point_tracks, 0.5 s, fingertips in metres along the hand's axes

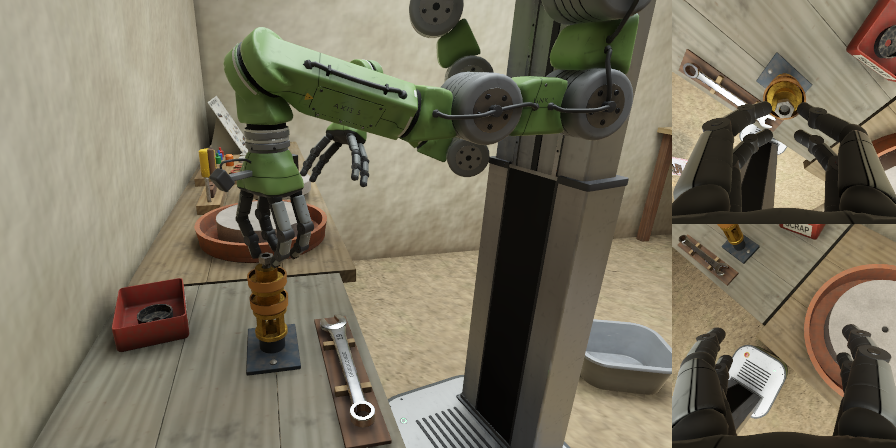R -6 -109 961, -29 94 -16, -78 -13 61, 126, tips 18 -74 147, 18 74 147, -18 74 147, -18 -74 147. L -90 38 625, 1 94 35, -74 -23 63, 28, tips 18 22 147, 18 -22 147, -18 -21 147, -18 21 147. Base. Camera 425, -1 -93 -36
0: (347.0, 127.0, 0.981)
1: (358.4, 177.0, 0.917)
2: (308.2, 173.1, 1.006)
3 thumb: (0.018, -0.074, 0.147)
4 index: (0.018, 0.074, 0.147)
5 middle: (-0.018, 0.074, 0.147)
6 ring: (-0.018, -0.074, 0.147)
10: (268.6, 169.1, 0.583)
11: (263.9, 244.6, 0.640)
12: (284.9, 253.1, 0.610)
13 thumb: (0.018, 0.022, 0.147)
14 index: (0.018, -0.022, 0.147)
15 middle: (-0.018, -0.021, 0.147)
16 ring: (-0.018, 0.021, 0.147)
base: (0.000, 0.000, 0.000)

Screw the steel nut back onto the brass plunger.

0: (346.9, 127.1, 0.982)
1: (358.3, 177.1, 0.917)
2: (308.1, 173.1, 1.006)
10: (256.3, 169.0, 0.587)
11: (246.4, 250.6, 0.622)
12: (277.9, 245.6, 0.637)
16 ring: (-0.018, 0.022, 0.147)
